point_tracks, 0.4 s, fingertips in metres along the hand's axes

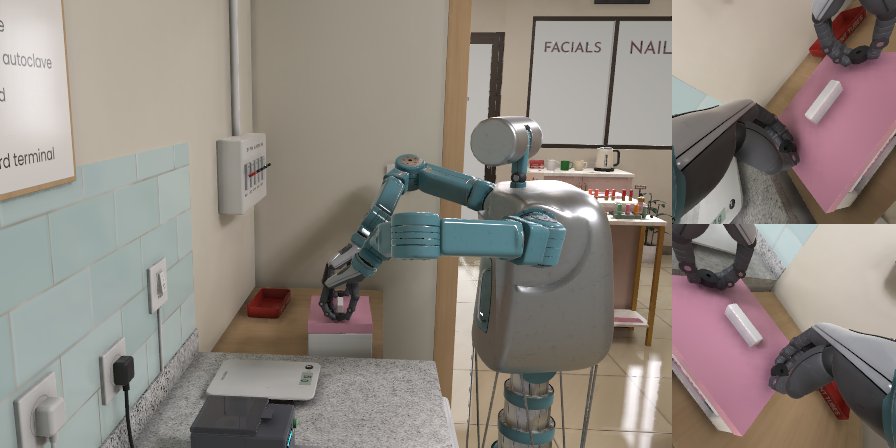R 14 189 1701, -1 98 20, -97 4 -25, 18, tips 15 31 124, 22 64 125, 4 64 125. L 12 225 1526, 0 98 20, 96 6 -26, 18, tips 16 -31 124, 21 -63 125, 4 -64 125. Base. Camera 1508, 1 -98 -20
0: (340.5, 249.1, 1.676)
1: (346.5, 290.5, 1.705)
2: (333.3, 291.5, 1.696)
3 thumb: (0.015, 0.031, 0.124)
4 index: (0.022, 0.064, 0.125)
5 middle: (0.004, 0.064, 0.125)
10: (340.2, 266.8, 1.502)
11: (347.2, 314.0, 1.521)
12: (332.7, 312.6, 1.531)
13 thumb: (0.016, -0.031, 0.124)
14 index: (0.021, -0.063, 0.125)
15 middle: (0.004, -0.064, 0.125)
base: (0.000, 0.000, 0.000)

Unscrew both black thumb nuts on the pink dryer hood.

0: (340.8, 249.1, 1.677)
1: (342.9, 290.1, 1.710)
2: (337.5, 291.9, 1.693)
3 thumb: (0.016, 0.052, 0.116)
4 index: (0.020, 0.050, 0.120)
5 middle: (0.005, 0.056, 0.122)
10: (339.2, 266.9, 1.502)
11: (343.1, 312.9, 1.529)
12: (334.5, 313.8, 1.522)
13 thumb: (0.018, -0.050, 0.117)
14 index: (0.020, -0.052, 0.121)
15 middle: (0.005, -0.058, 0.122)
